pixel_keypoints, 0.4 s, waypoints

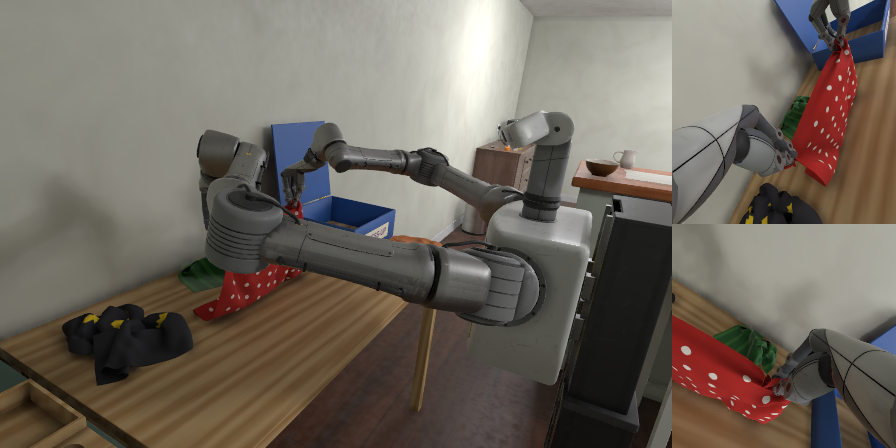R -133 -66 1364, -8 95 31, -82 -24 52, 0, tips 17 42 135, 26 55 136, 5 51 135, -11 51 131. L -287 4 1104, -9 95 31, 35 32 -88, 0, tips 19 -50 133, 28 -55 136, 5 -52 136, -11 -52 131. Base. Camera 1426, 7 -95 -31

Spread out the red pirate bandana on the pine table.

R468430496468489497462485496t506543475i492473487m500489493r500500500 L395458490395530492393524498t505464477i490526486m500514492r500500500 B500500500
